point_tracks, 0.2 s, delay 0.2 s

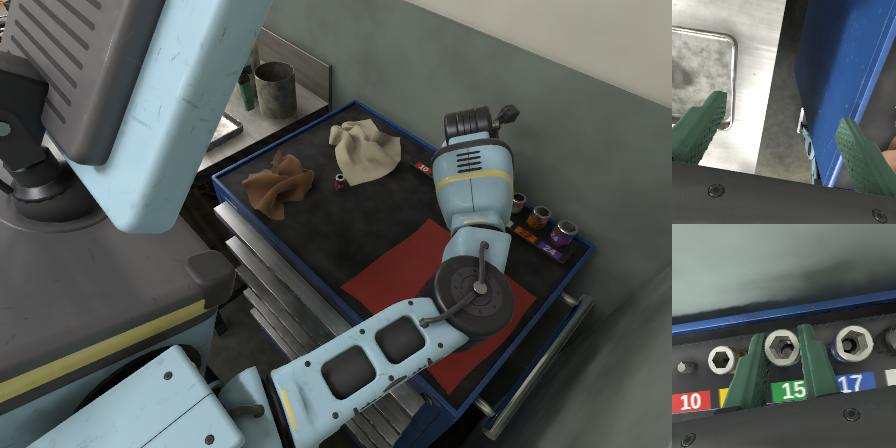R 302 -117 819, 40 17 90, 72 54 -43, 24. L -232 -303 909, 3 60 80, 66 59 -47, 88. Base. Camera 761, 1 -63 -78
0: (472.1, 148.5, 0.711)
1: (467.8, 163.2, 0.828)
2: (485.8, 173.0, 0.810)
10: (223.6, 45.6, 0.814)
11: (249.4, 104.9, 0.884)
12: (224.9, 85.2, 0.935)
base: (0.000, 0.000, 0.000)

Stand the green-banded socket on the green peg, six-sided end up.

0: (469.5, 151.4, 0.717)
1: (470.0, 168.1, 0.829)
2: (478.7, 172.9, 0.820)
10: (223.6, 45.5, 0.814)
11: (249.4, 104.8, 0.884)
12: (224.9, 85.2, 0.935)
